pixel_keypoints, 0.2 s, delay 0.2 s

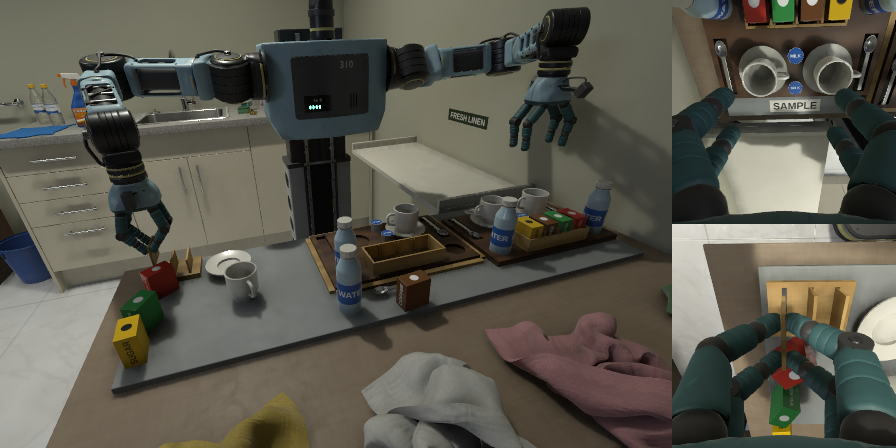R -371 38 678, 4 89 45, 96 -16 24, 0, tips 19 -8 130, 19 7 130, -19 8 130, -19 -8 130. L 455 -188 762, 5 89 45, -97 15 -21, 79, tips 19 48 131, 19 -47 132, -19 -48 131, -19 48 131. Base. Camera 420, -4 -89 -45

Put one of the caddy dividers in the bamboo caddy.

R294360424308458430320456430t500507497i500488494m500488494r500513494 L712289501680378499719371501t500500501i500500500m500500500r500501500
